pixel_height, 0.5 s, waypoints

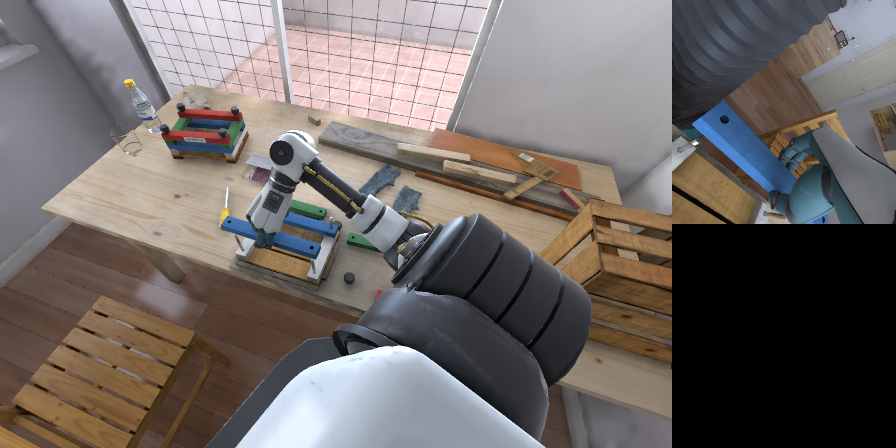R -160 587 397, -29 95 11, -33 0 -94, 26, tips 15 27 124, 24 68 125, 6 68 125, -10 43 56, -22 42 51. Base. Head -51 54. Camera 793, 0 81 59, 100 0 0

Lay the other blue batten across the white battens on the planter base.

R268233203499500500486t503537484i498480493m499482493r500500500l500500500 B500500500
